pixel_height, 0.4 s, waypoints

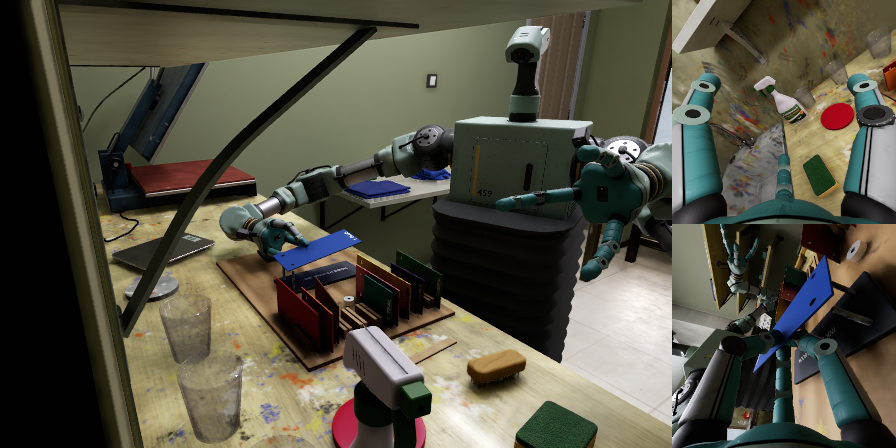R -76 365 909, 79 4 -61, 8 98 17, 0, tips 0 -11 146, 5 3 146, -6 3 146. L 278 158 513, -88 8 -47, -45 16 88, 142, tips 0 82 147, 71 -41 147, -71 -41 147. Base. Camera 445, 0 32 95, 100 1 0

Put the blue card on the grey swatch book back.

R304248079505501492500t500511494i485491490m515492490 L557209287500500500500 B500500500
